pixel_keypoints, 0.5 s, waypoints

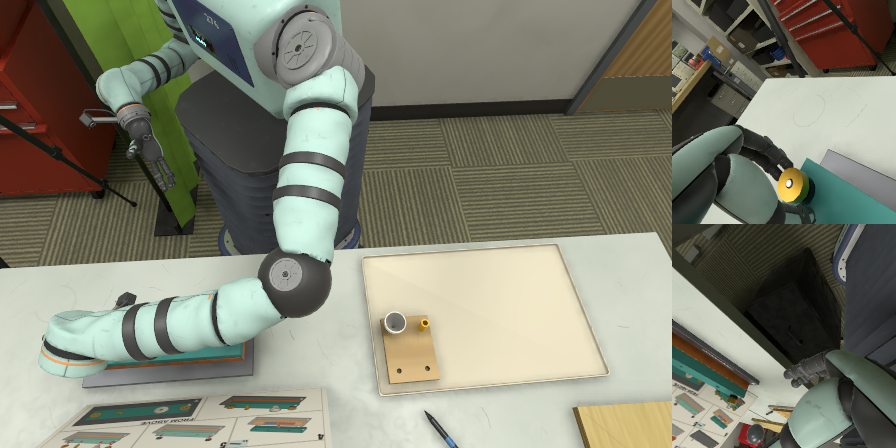R -372 -106 807, 33 68 -66, 38 55 75, 81, tips 13 -10 103, 18 89 104, 3 90 105. L -419 208 684, -1 50 87, 97 21 -11, 36, tips 13 -15 105, 18 -64 105, 3 -64 105. Base. Camera 792, 3 -50 -87

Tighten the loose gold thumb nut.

R312372500295394500331443500 L210652500266664518237695483t500500500m500501500 B500500500
